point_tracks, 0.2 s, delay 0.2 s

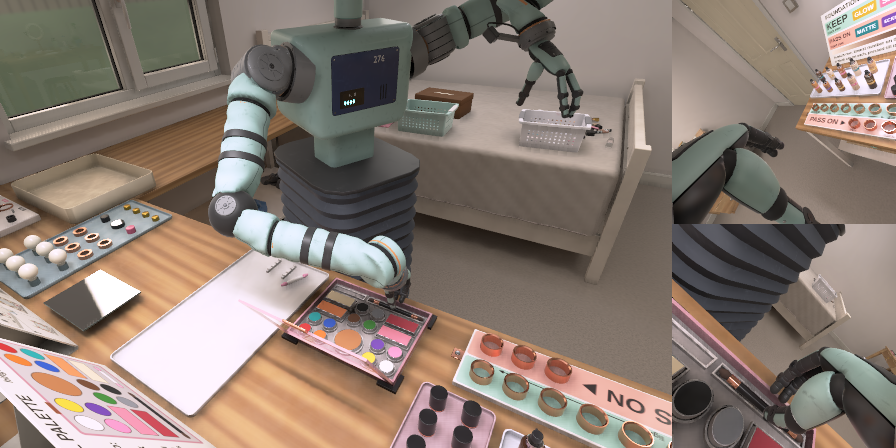R 131 167 861, 4 84 54, 59 -45 67, 12, tips 12 27 105, 20 52 105, 6 52 105. L 398 -226 759, 4 85 53, -52 -44 73, 81, tips 13 10 103, 18 -89 104, 3 -90 105. Base. Camera 642, -4 -84 -53
0: (397.5, 255.7, 0.796)
1: (391.3, 304.0, 0.850)
2: (398.6, 295.4, 0.872)
3: (0.012, 0.027, 0.105)
4: (0.020, 0.052, 0.105)
5: (0.006, 0.052, 0.105)
10: (558.2, 36.8, 0.696)
11: (519.3, 99.9, 0.796)
12: (566.9, 111.3, 0.723)
13: (0.013, 0.010, 0.103)
14: (0.018, -0.089, 0.104)
15: (0.003, -0.090, 0.105)
base: (0.000, 0.000, 0.000)

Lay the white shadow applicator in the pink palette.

0: (394.0, 252.4, 0.797)
1: (387.5, 302.0, 0.848)
2: (395.9, 291.2, 0.875)
3: (0.012, 0.023, 0.105)
4: (0.020, 0.055, 0.105)
5: (0.006, 0.056, 0.105)
10: (558.3, 36.9, 0.695)
11: (519.4, 99.9, 0.796)
12: (567.0, 111.4, 0.723)
